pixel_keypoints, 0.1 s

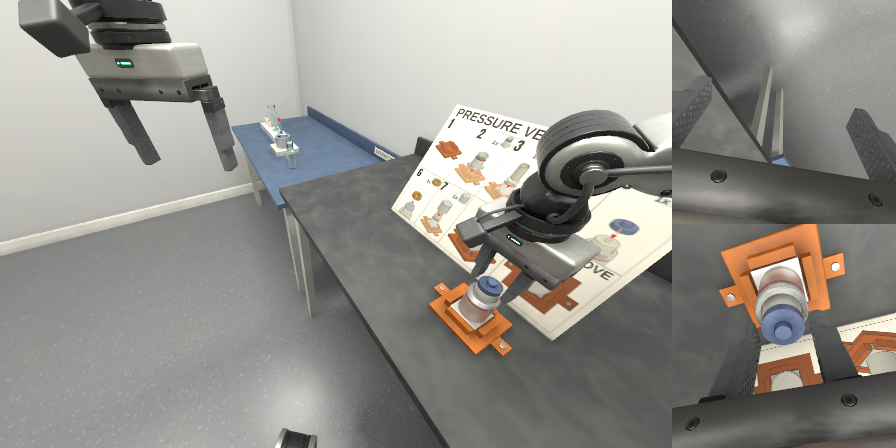R 244 88 345, 9 73 68, -42 -59 69, 40. L -202 -91 306, 0 76 65, -99 -10 12, 110. Base. Camera 395, 0 -76 -65

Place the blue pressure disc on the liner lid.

R695500500679612488636559511 L302232499 B500500500
